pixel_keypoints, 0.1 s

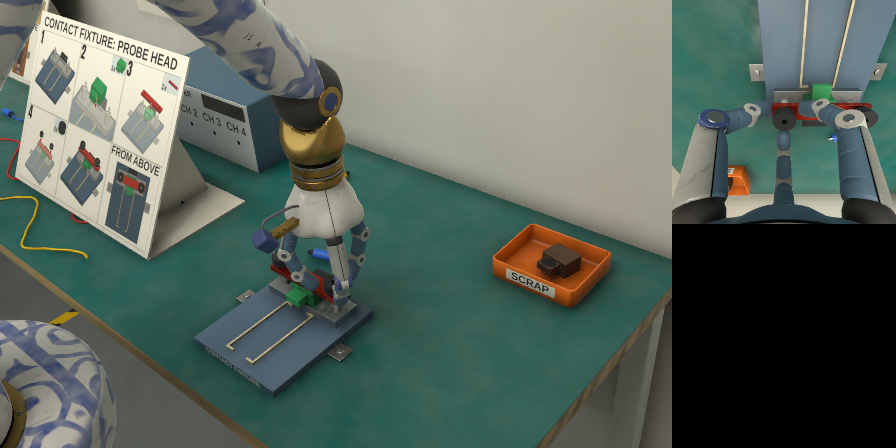R -3 70 929, 11 82 57, -28 -52 81, 39, tips 0 -28 146, 24 14 146, -24 13 146. Base. Camera 651, -11 -82 -57

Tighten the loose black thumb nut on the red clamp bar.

R485462499514599504479569496t500500500i500500500m501500500 B500500500
